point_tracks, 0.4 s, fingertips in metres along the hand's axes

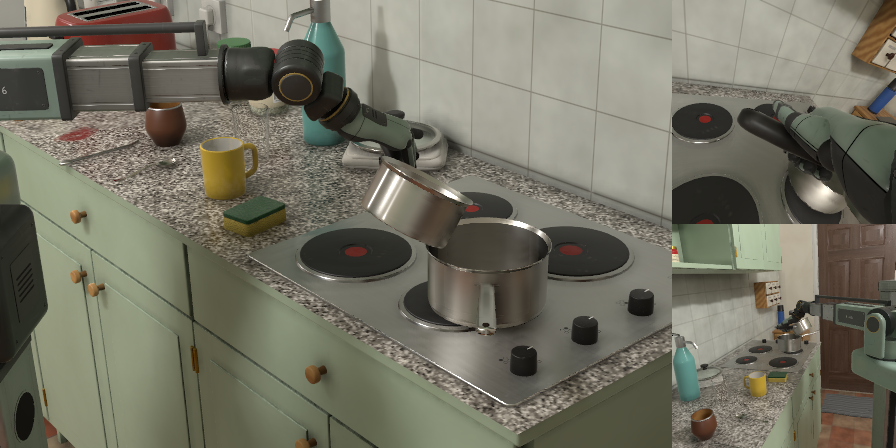R 80 -69 1670, 11 79 60, 99 -11 -5, 0, tips 64 97 79, 22 49 85, 5 42 77, -11 42 73. Camera 1672, -4 -91 -41
0: (381.8, 108.4, 1.598)
1: (382.2, 177.7, 1.670)
2: (395.6, 176.3, 1.669)
3 thumb: (0.064, 0.097, 0.079)
4 index: (0.022, 0.049, 0.085)
5 middle: (0.005, 0.042, 0.077)
6 ring: (-0.011, 0.042, 0.073)

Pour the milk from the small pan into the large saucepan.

0: (390.8, 108.5, 1.599)
1: (370.9, 183.2, 1.652)
2: (384.4, 184.5, 1.655)
3 thumb: (0.065, 0.096, 0.080)
4 index: (0.022, 0.048, 0.081)
5 middle: (0.005, 0.043, 0.074)
6 ring: (-0.011, 0.042, 0.070)
